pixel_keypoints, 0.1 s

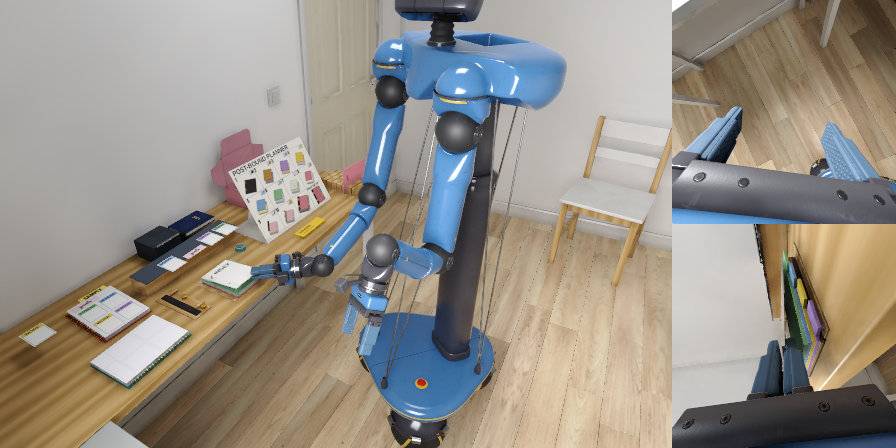R -264 160 1473, -99 11 6, 12 80 58, 8. L 48 271 1064, -26 95 16, -36 -25 90, 94. Base. Camera 919, -4 -86 -51

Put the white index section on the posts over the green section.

R460563503423561501425575505 L533599500 B500500500
